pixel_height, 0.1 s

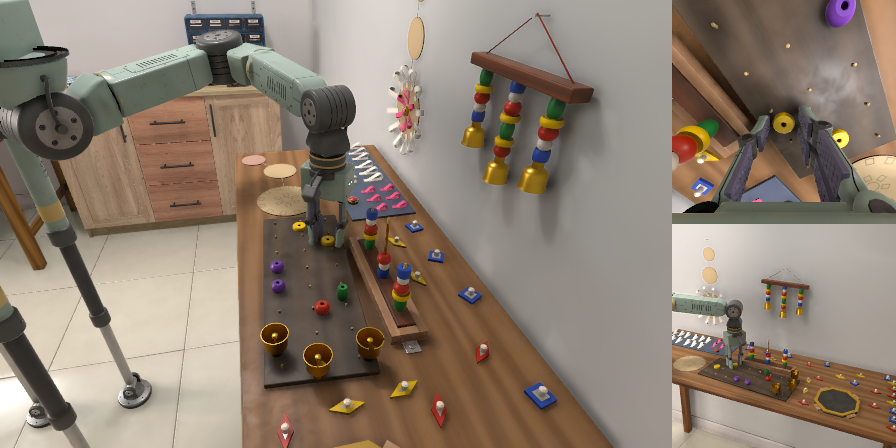R -10 439 638, 0 100 0, -93 0 37, 36. Base. Camera 468, 1 54 84, 100 -1 0

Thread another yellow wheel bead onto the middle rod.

R327234029500500500489 B500500500
